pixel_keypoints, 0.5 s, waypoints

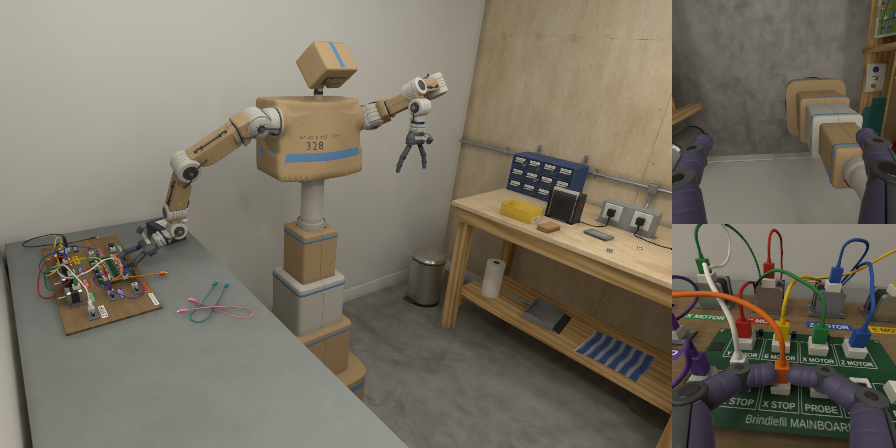R -783 144 1558, -73 53 -43, -64 -34 69, 6, tips 0 -13 130, 0 10 130. L 304 -228 1742, -6 92 38, -80 18 -57, 126, tips 0 75 146, 0 -74 147. Base. Camera 814, 6 -92 -38

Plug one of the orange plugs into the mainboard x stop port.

R313533500284563504283560499t500516489i500476482 L578370500 B500500500
